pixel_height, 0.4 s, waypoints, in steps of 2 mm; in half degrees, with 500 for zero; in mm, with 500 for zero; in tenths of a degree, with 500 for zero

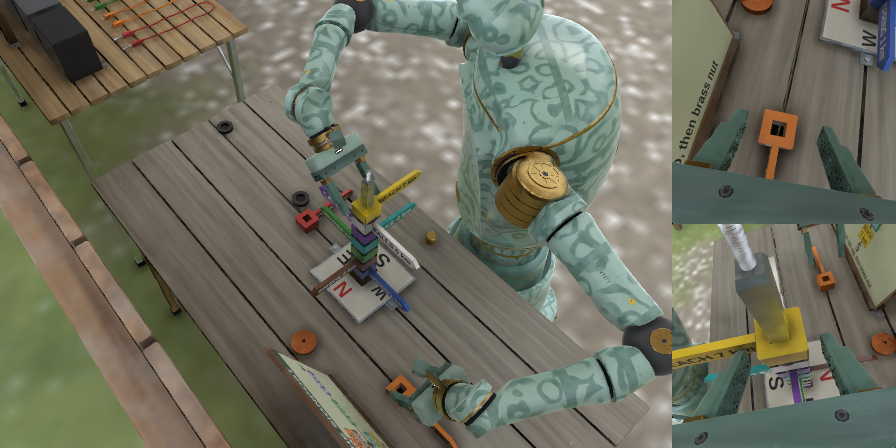R 40 889 701, 47 67 -57, -77 0 -64, 68. L 135 1070 390, -43 77 48, 75 0 66, 67. Base. Camera 1871, -1 81 58, 100 1 0

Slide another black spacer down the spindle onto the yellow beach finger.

R317132532497517507500 L409382400 B500500500
